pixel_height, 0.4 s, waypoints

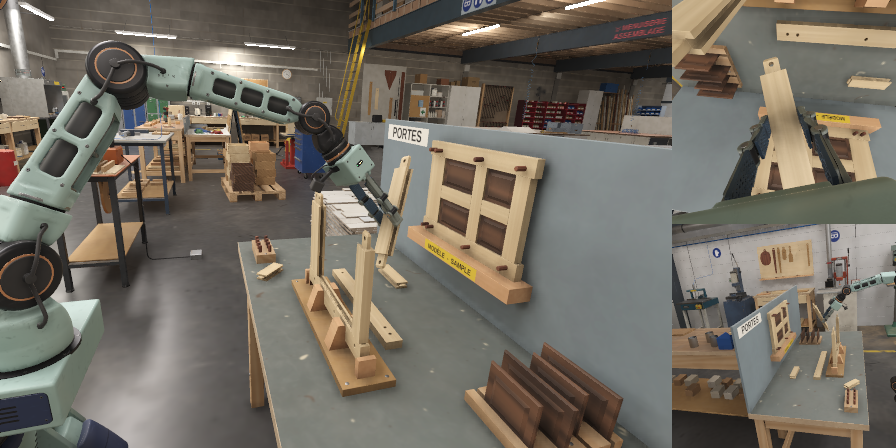R 128 242 850, 63 77 11, -48 28 83, 44. Base. Camera 564, 1 30 95, 100 -4 0

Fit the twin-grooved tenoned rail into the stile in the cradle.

R346228283536516480490 B500500500
